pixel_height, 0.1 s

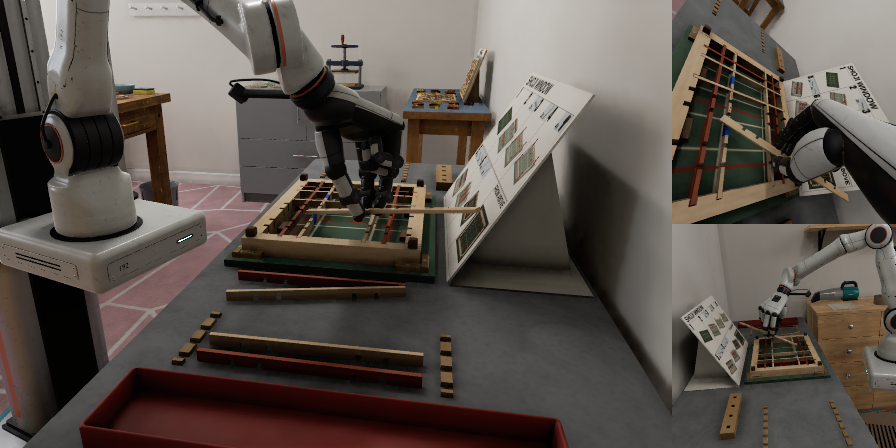R 45 245 765, 20 97 -12, 67 -5 74, 9, tips 22 52 176, 34 82 178, 9 82 177, -14 60 80, -31 59 72. Camera 314, 0 34 94, 100 0 0

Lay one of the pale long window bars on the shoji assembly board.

R364204069500500500491t501511497i499495499m500495498r500500500l501500501
